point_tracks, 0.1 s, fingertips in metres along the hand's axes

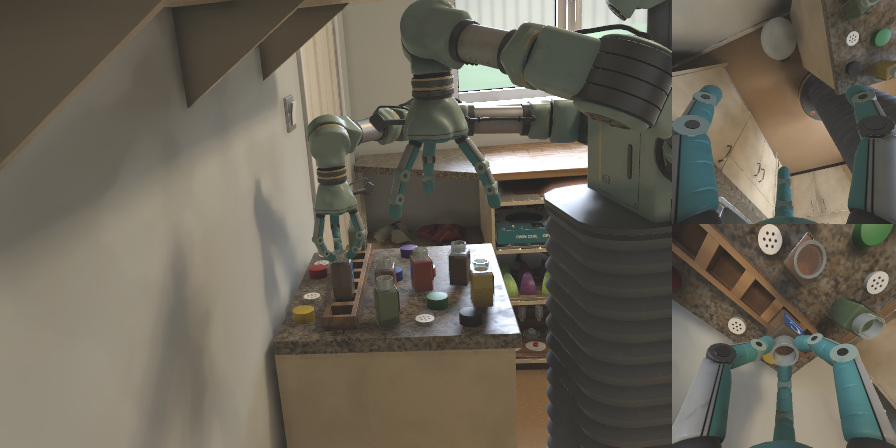R 8 58 1352, 10 95 28, 12 27 -96, 27, tips 0 -21 146, 19 11 146, -19 12 146. L 153 -39 973, 10 95 28, -5 -28 96, 142, tips 0 82 147, 71 -41 147, -71 -41 147. Base. Camera 568, -10 -95 -28
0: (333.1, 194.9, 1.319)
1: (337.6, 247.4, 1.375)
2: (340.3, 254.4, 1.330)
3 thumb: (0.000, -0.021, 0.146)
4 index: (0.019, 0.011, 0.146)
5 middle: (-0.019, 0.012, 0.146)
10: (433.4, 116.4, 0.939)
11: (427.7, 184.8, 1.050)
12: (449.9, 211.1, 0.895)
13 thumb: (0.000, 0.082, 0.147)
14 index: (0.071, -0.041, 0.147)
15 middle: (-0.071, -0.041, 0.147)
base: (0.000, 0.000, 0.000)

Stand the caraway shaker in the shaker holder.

0: (333.4, 197.4, 1.320)
1: (338.3, 250.9, 1.369)
2: (340.2, 255.7, 1.339)
3 thumb: (0.000, -0.009, 0.141)
4 index: (0.004, 0.002, 0.139)
5 middle: (-0.004, 0.004, 0.139)
10: (433.4, 116.4, 0.939)
11: (427.8, 184.9, 1.050)
12: (449.9, 211.1, 0.895)
